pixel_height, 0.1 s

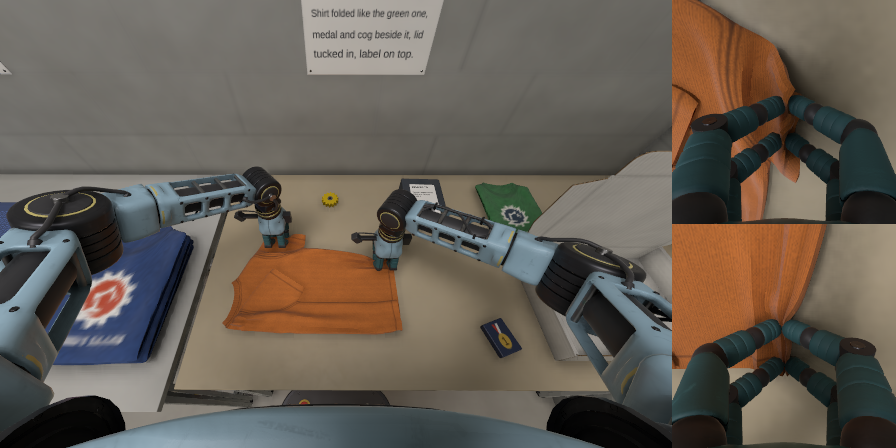R 128 648 339, 0 100 0, 0 0 100, 0, tips 19 -9 129, 19 7 128, -19 8 128, -19 -8 128. L -162 636 400, 0 100 2, 0 -2 100, 0, tips 19 10 129, 19 -6 127, -19 -8 129, -19 8 129. Base. Head 0 54. Camera 669, 0 81 58, 100 0 0

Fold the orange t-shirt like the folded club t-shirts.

R382258029505500500500t500519490i500474483m500472481r500528481 L277237050502500500500t500482491i500525484m500529481r500471482
